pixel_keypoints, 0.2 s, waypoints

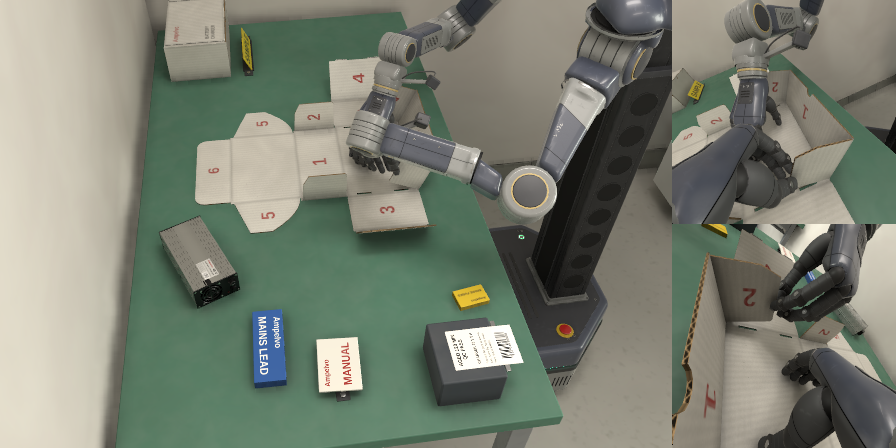R 97 -169 1544, 0 70 72, -47 63 -61, 81, tips 15 -2 124, 21 93 126, 4 94 125, -12 95 122, -28 96 107. L 125 -123 1419, 33 62 71, 12 72 -68, 2, tips 17 -38 125, 22 -54 125, 4 -55 126, -12 -49 120, -27 -50 108. Base. Camera 1019, -1 -69 -72

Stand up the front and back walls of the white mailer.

R543335506549380505532414508t500503501i500500500m500499501r500500500l500500500 L534351494547421493544406498t499507500i500492500m500491500r500488501l499489500 B500500500
